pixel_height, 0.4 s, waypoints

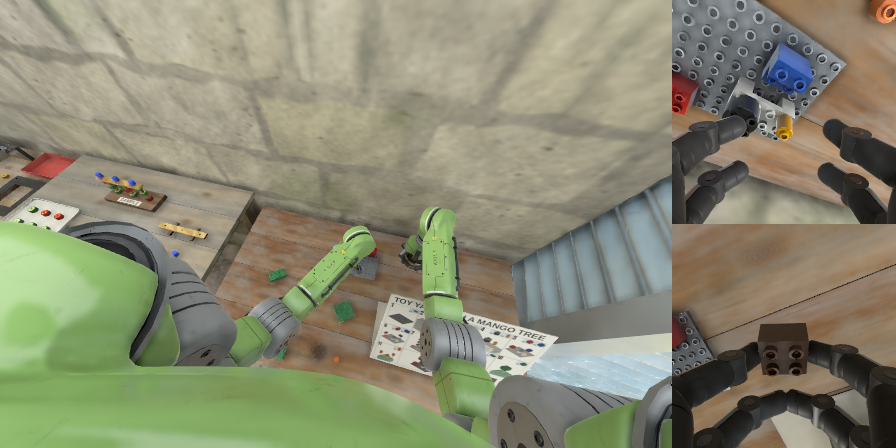R 275 769 320, -1 100 -4, 82 -1 -58, 25, tips 18 -20 146, 18 21 146, -18 6 141, -18 -4 140. L 46 807 381, -8 94 33, -97 1 -25, 53, tips 18 35 146, 18 -35 147, -18 -34 146, -18 34 146. Base. Camera 894, 0 85 53, 100 0 0

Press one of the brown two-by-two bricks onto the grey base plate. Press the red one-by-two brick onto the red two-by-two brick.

R376267078475469514486t500528487i500462480m500480488r500519489 L315261063500490501501t500500500i500500500m500500500r500500500
